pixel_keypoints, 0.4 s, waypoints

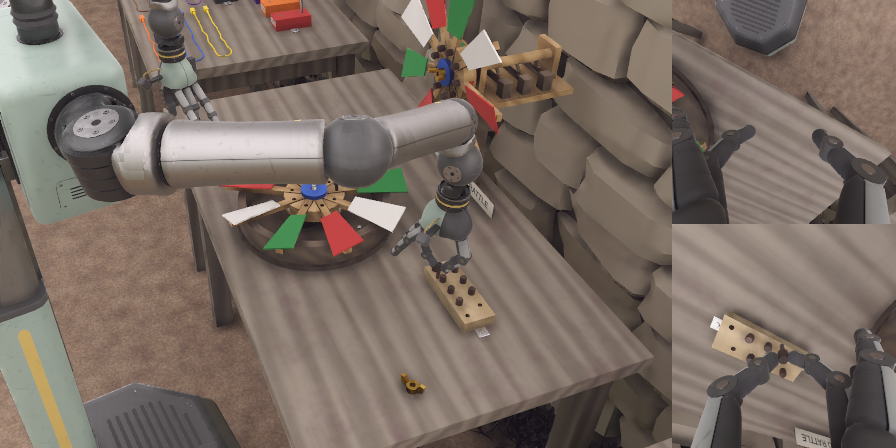R 196 73 1405, -6 75 66, -83 -40 39, 9, tips 0 -15 144, 23 84 143, 0 12 146, -23 85 142. L -358 -251 1734, 3 80 59, -70 -40 59, 65, tips 0 42 145, 23 -103 129, 0 -41 146, -23 -102 129. Base. Camera 1049, 1 -77 -63

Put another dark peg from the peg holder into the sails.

R565428544563502543555497540t500507497i500498500m500489496r500494503 L339268500336329501359348499t500500500i500500500m500500500r500500500 B500500500
